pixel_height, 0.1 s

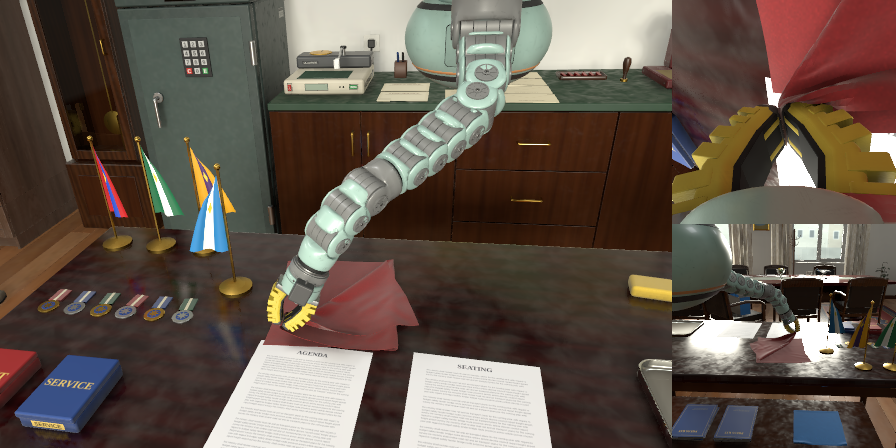R -121 577 770, -48 87 -6, 87 48 -9, 2. Camera 631, -2 45 89, 100 5 0

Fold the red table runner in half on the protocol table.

R279323039500500504532
